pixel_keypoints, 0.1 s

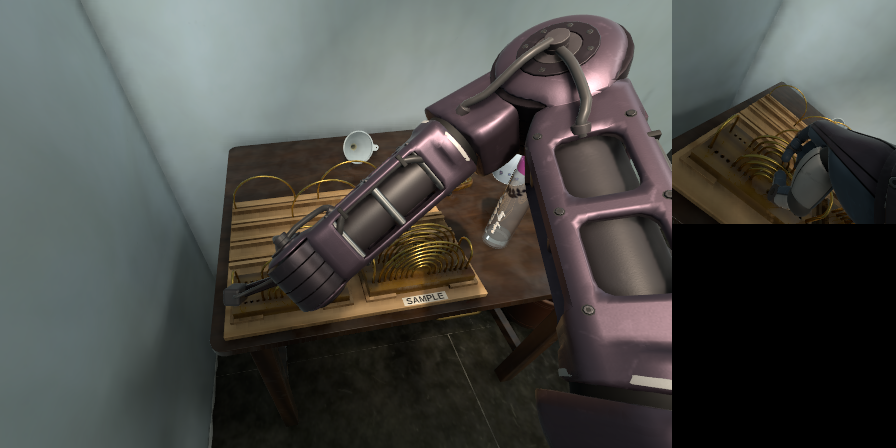R -74 83 500, -10 64 76, -19 -77 61, 6, tips 15 25 90, 16 51 91, 5 37 56, -8 34 50, -18 33 45. Base. Head -12 46. Camera 1244, 0 -70 -72

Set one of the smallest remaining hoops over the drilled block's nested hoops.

R451506497454588494452563500t500499501i499503500m500500505r500500504l500500502 B500500500 E500500
